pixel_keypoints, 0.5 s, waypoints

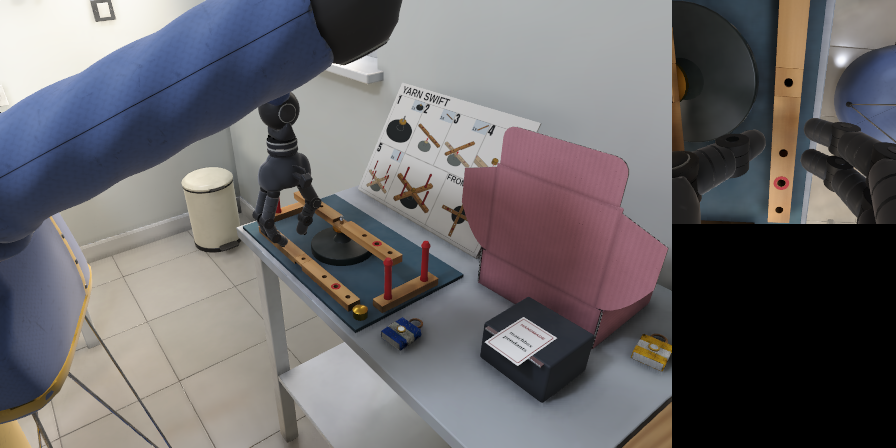R -97 13 1073, 3 87 50, -82 31 -48, 32, tips 0 -28 176, 15 27 178, -15 27 178. Base. Camera 617, -4 -86 -50

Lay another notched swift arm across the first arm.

R450456520465524519442537517t500501500i500500500m500500500 B500500500
